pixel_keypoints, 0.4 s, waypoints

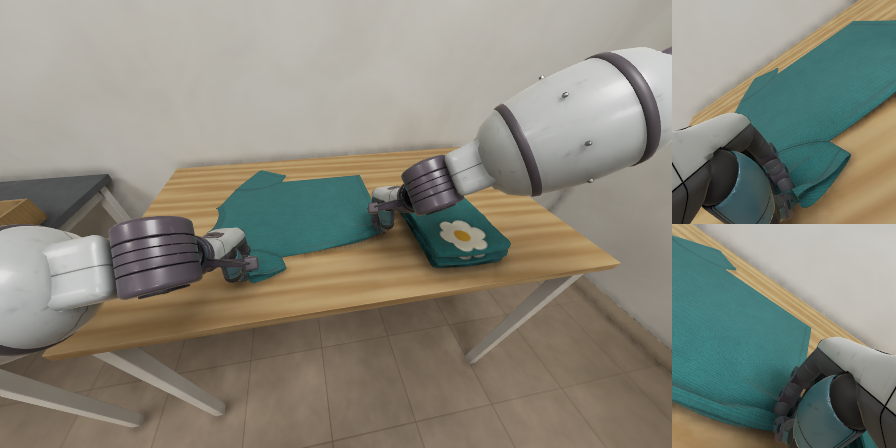R 124 11 624, 0 70 72, -15 -71 69, 0, tips 23 54 149, 30 72 153, 6 68 151. L -212 114 511, -1 71 70, 17 69 -70, 0, tips 23 -54 149, 29 -72 153, 6 -67 151. Base. Head -10 42. Camera 1246, 0 -74 -67

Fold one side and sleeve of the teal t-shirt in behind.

R551452503t502520492i499480493m501495499 L388520506t502480492i500520493m500504499 B500500500
